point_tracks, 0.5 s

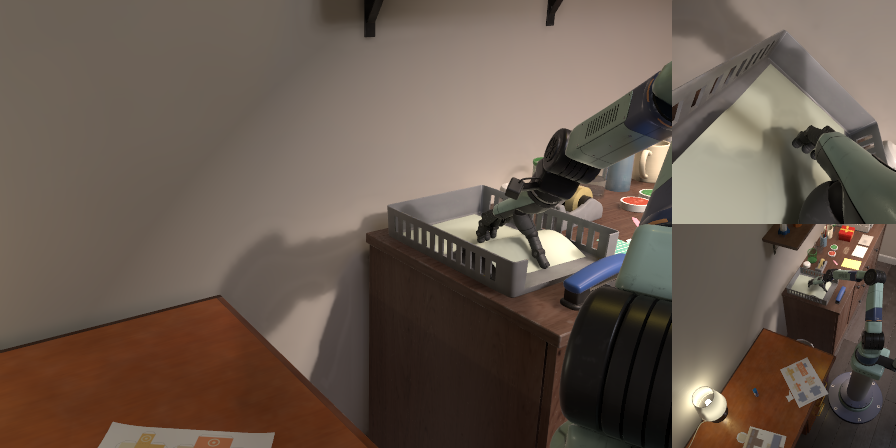R 320 55 1228, 6 93 37, -52 -28 80, 96, tips 12 -29 112, 20 120 113, 4 122 113, -13 122 112, -28 118 91. Camera 1278, -1 -94 -34
0: (511.9, 191.3, 1.184)
1: (533.8, 263.9, 1.182)
2: (487.4, 243.6, 1.275)
3: (0.012, -0.029, 0.112)
4: (0.020, 0.120, 0.113)
5: (0.004, 0.122, 0.113)
6: (-0.013, 0.122, 0.112)
7: (-0.028, 0.118, 0.091)

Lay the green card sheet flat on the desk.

0: (511.2, 188.3, 1.183)
1: (530.7, 261.3, 1.185)
2: (484.9, 239.0, 1.277)
3: (0.016, -0.011, 0.121)
4: (0.021, 0.113, 0.117)
5: (0.004, 0.119, 0.116)
6: (-0.012, 0.119, 0.114)
7: (-0.028, 0.115, 0.094)
